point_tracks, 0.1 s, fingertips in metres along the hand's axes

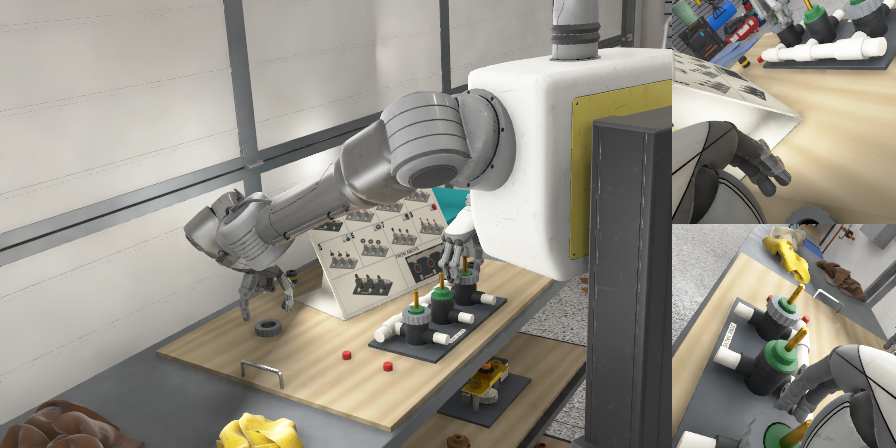R 296 111 1731, 7 95 31, -80 24 -55, 60, tips 12 13 134, 26 90 135, 7 90 136, -11 46 60. L -152 190 1680, 7 95 30, -88 21 -44, 77, tips 11 -4 134, 26 -97 136, 6 -97 135, -11 -43 71. Base. Camera 741, -7 -95 -30
0: (464.0, 221.7, 1.694)
1: (477.3, 266.9, 1.753)
2: (452.5, 276.7, 1.709)
3 thumb: (0.012, 0.013, 0.134)
4 index: (0.026, 0.090, 0.135)
5 middle: (0.007, 0.090, 0.136)
6 ring: (-0.011, 0.046, 0.060)
10: (260.6, 258.1, 1.644)
11: (245.8, 314.8, 1.659)
12: (286.1, 303.5, 1.701)
13 thumb: (0.011, -0.004, 0.134)
14 index: (0.026, -0.097, 0.136)
15 middle: (0.006, -0.097, 0.135)
16 ring: (-0.011, -0.043, 0.071)
base: (0.000, 0.000, 0.000)

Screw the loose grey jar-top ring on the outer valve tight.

0: (463.7, 221.4, 1.693)
1: (469.9, 265.3, 1.764)
2: (459.1, 278.2, 1.696)
3 thumb: (0.013, 0.012, 0.134)
6 ring: (-0.011, 0.045, 0.061)
10: (260.5, 258.2, 1.644)
11: (245.7, 314.9, 1.659)
12: (286.0, 303.6, 1.701)
13 thumb: (0.011, -0.005, 0.133)
